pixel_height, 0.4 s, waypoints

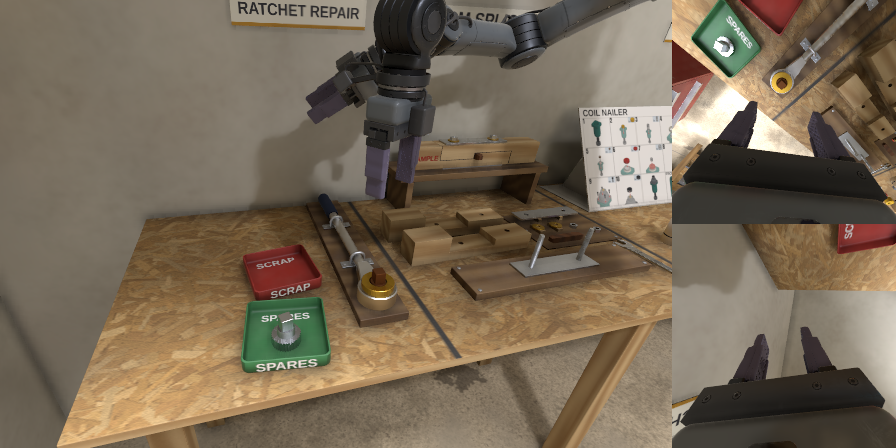R -36 138 720, -82 57 9, 12 31 -94, 46. L 90 198 500, 0 100 0, 65 0 76, 72. Base. Camera 443, 2 48 88, 100 -4 0

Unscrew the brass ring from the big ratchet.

R314153210 L384234150 B500500500
